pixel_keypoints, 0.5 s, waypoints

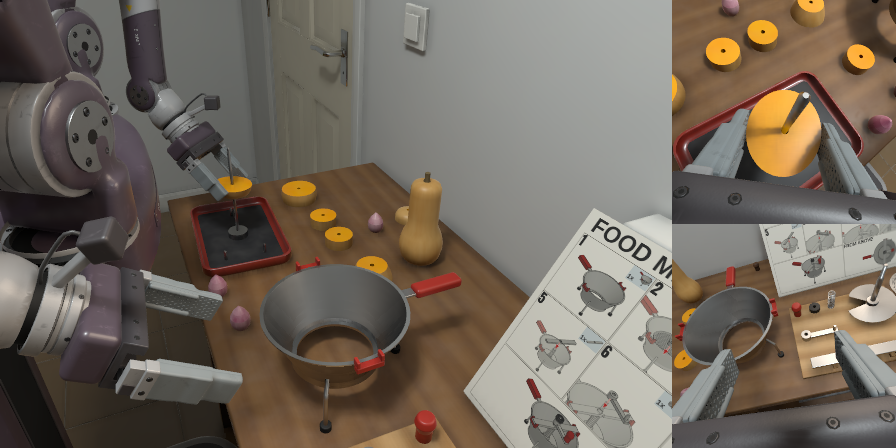R -114 110 470, 78 31 55, 34 53 -78, 94. L -206 -78 985, 64 75 18, -36 49 -79, 66. Base. Camera 574, 0 -85 -52

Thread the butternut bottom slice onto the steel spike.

R241636500 L357420539387503542407474535 B500500500
